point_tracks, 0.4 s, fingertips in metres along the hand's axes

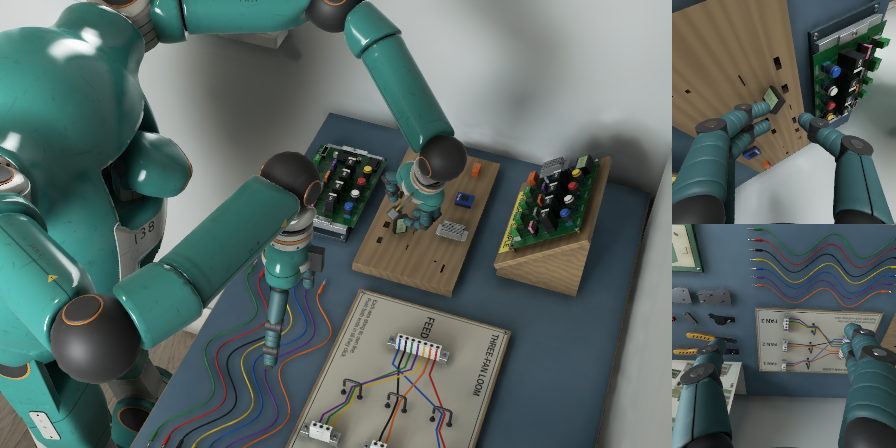R -66 122 1480, -5 73 68, 24 -65 72, 126, tips 0 -75 146, 12 74 147, -12 74 147. L 117 -30 1920, -20 30 94, -69 -72 8, 30, tips 0 24 146, 12 -23 147, -12 -23 147. Base. Camera 1357, 5 -73 -68
0: (287.2, 250.2, 1.398)
1: (269.8, 356.0, 1.427)
2: (299.8, 277.3, 1.532)
3 thumb: (0.000, -0.075, 0.146)
4 index: (0.012, 0.074, 0.147)
5 middle: (-0.012, 0.074, 0.147)
10: (421.9, 182.2, 1.808)
11: (393.0, 194.9, 1.922)
12: (413.4, 215.8, 1.918)
13 thumb: (0.000, 0.024, 0.146)
14 index: (0.012, -0.023, 0.147)
15 middle: (-0.012, -0.023, 0.147)
base: (0.000, 0.000, 0.000)

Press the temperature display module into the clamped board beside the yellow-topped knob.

0: (287.0, 250.1, 1.398)
1: (269.7, 355.9, 1.427)
2: (299.6, 277.1, 1.532)
10: (426.4, 203.1, 1.805)
11: (390.2, 204.7, 1.916)
12: (417.1, 213.3, 1.927)
